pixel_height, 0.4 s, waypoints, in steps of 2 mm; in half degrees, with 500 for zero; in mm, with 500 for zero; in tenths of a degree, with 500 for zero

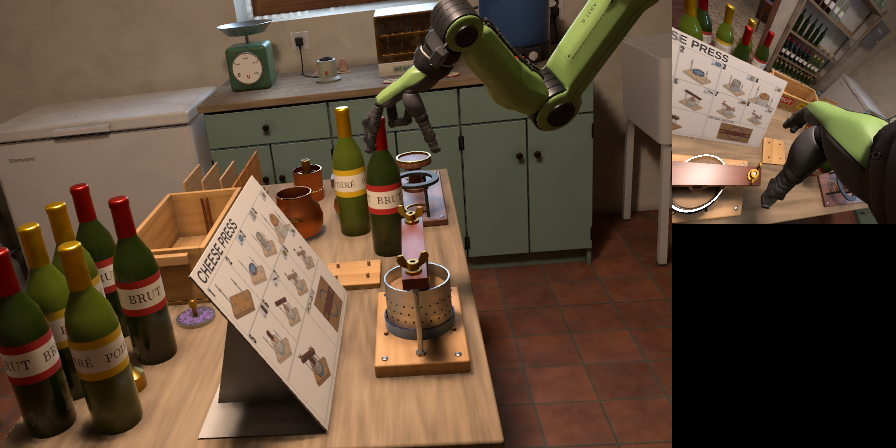R 72 334 1166, 0 100 -1, -89 0 46, 96, tips 14 -12 123, 24 105 125, 7 106 125, -10 40 66. Base. Camera 1408, -5 37 93, 99 12 0

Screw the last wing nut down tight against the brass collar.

done
